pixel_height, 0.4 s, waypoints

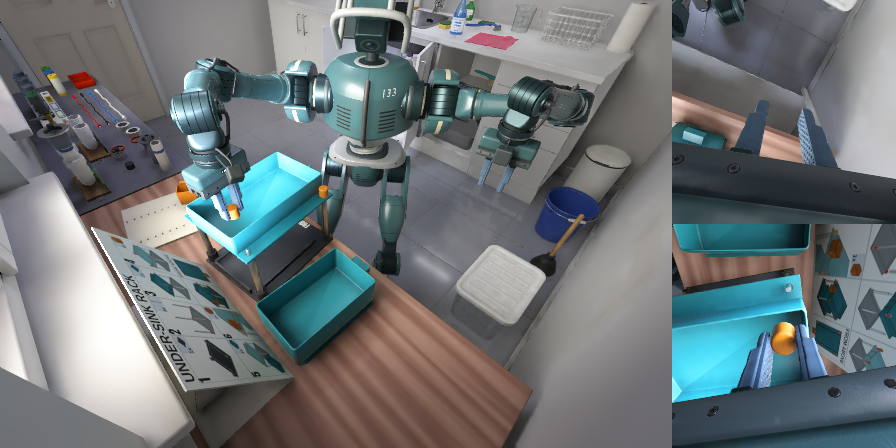R -216 439 476, 3 100 0, -57 2 -82, 25. L 372 464 594, 1 100 1, 82 0 -57, 33. Base. Camera 742, 0 71 70, 100 0 0

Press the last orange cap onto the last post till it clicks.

R243236244500506503489 L491182278 B500500500
